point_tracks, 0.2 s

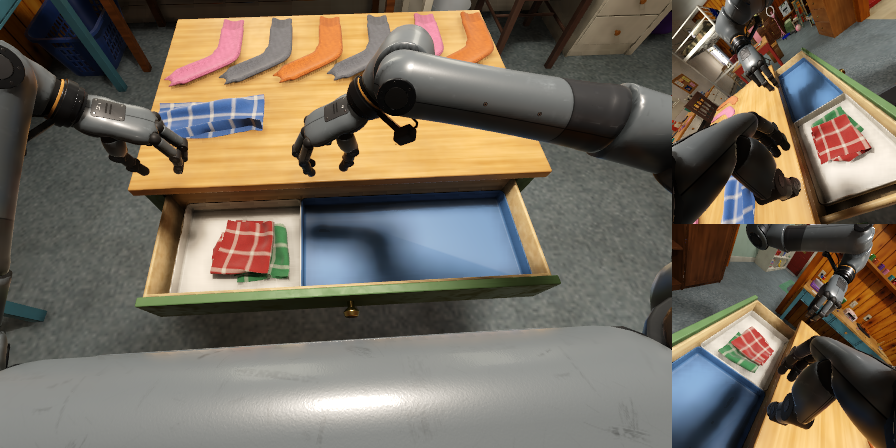R -16 -107 571, -2 45 89, -100 4 -4, 42, tips 17 17 123, 26 76 125, 6 76 124, -13 40 66. L -312 -103 554, -1 44 90, -98 19 -10, 41, tips 17 -18 123, 26 -76 125, 6 -76 124, -13 -40 67. Base. Head -3 63. Camera 660, 0 -45 -89
0: (325.4, 114.7, 0.464)
1: (343.1, 164.0, 0.572)
2: (309.1, 165.0, 0.570)
3: (0.017, 0.017, 0.123)
4: (0.026, 0.076, 0.125)
5: (0.006, 0.076, 0.124)
6: (-0.013, 0.040, 0.066)
10: (116.8, 113.6, 0.446)
11: (140.5, 168.0, 0.550)
12: (176.4, 162.1, 0.557)
13: (0.017, -0.018, 0.123)
14: (0.026, -0.076, 0.125)
15: (0.006, -0.076, 0.124)
16: (-0.013, -0.040, 0.067)
base: (0.000, 0.000, 0.000)
head: (-0.059, 1.098)

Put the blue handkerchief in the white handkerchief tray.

0: (325.5, 114.6, 0.464)
1: (343.1, 164.0, 0.572)
2: (309.2, 165.0, 0.570)
3: (0.017, 0.018, 0.123)
4: (0.026, 0.075, 0.125)
10: (111.7, 104.9, 0.453)
11: (136.0, 160.3, 0.557)
12: (171.6, 154.3, 0.564)
14: (0.026, -0.075, 0.125)
16: (-0.013, -0.040, 0.066)
